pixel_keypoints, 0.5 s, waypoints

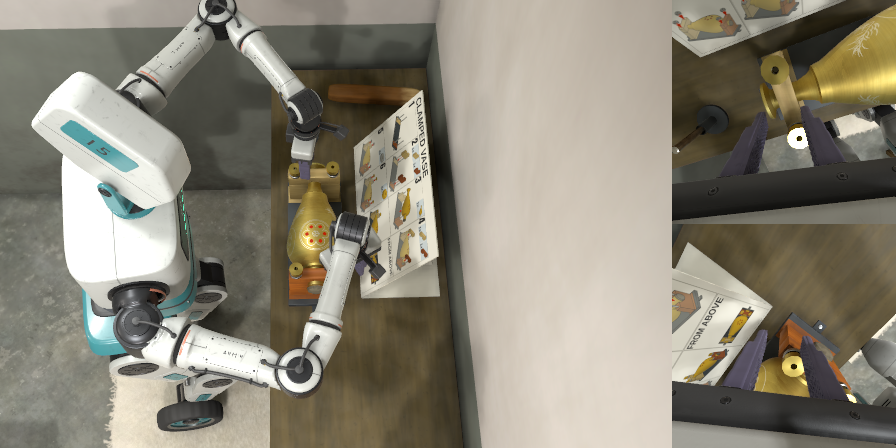R 29 118 1723, -1 42 91, -86 46 -22, 46. L -71 -145 1840, -2 42 91, -15 90 -41, 46. Base. Camera 1769, 2 -41 -91

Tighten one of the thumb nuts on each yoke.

R501536503505562501494570506 L457379497457424502460411493 B500500500
